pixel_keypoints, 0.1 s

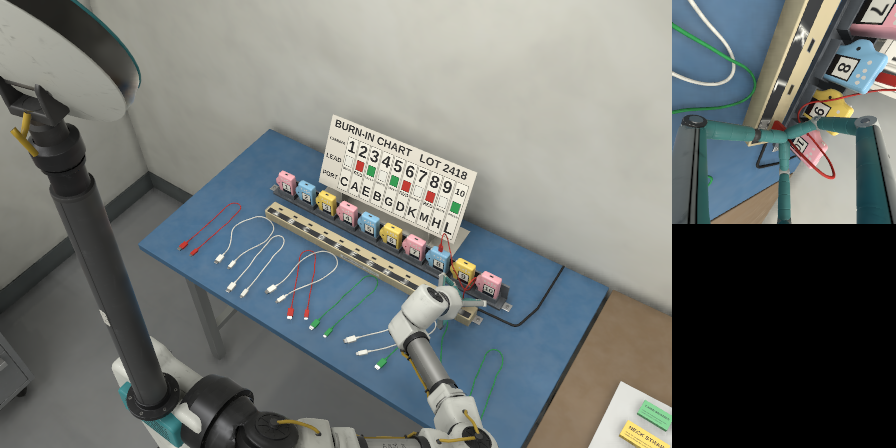R 341 200 1769, 48 6 87, 47 -86 -21, 0, tips 0 -2 164, 7 4 167, -7 5 167. Base. Camera 2300, -4 -66 -75

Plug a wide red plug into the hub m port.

R612615500624620500631604499t500488504i506504500m494503500 B500500500
